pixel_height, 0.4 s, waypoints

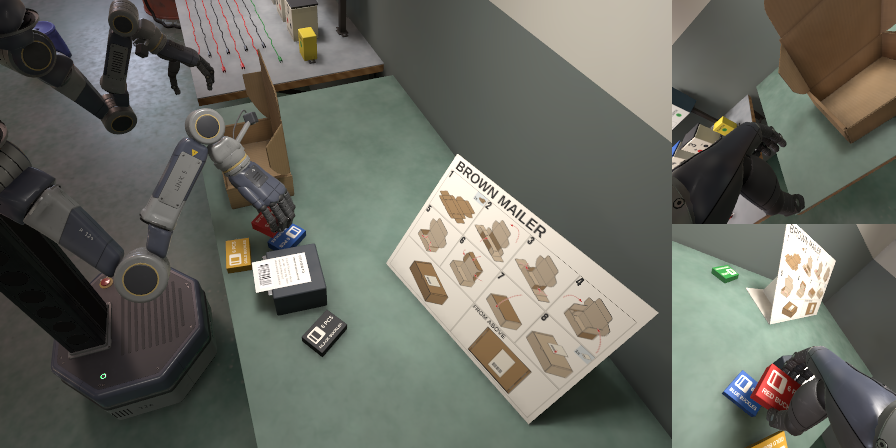R -141 716 625, 1 100 0, 88 -1 -47, 50, tips 16 15 124, 21 80 125, 4 80 125, -13 79 121, -27 77 109. L -407 697 1085, 0 100 0, -95 0 -30, 73, tips 15 -3 124, 21 -91 125, 4 -91 125, -13 -91 121, -27 -92 108. Base. Camera 838, 0 77 64, 100 0 0

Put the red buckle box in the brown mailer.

R231194120500463501485t500513498i500493500m500496499r500498500l500500500 L192087142500500500501t500499500i500500500m500500500r501500500l500500500 B500500500
